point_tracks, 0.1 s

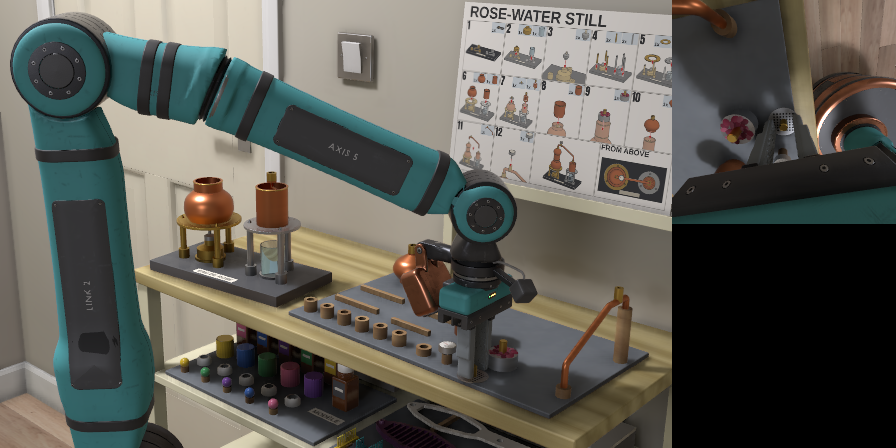R 187 191 1320, 0 96 29, -66 22 -72, 25. Camera 598, 0 -96 -29
0: (476.0, 280.4, 1.285)
1: (481.2, 357.9, 1.336)
2: (462.9, 368.5, 1.304)

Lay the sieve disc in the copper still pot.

0: (475.8, 280.6, 1.285)
1: (476.3, 360.6, 1.328)
2: (468.1, 365.5, 1.313)
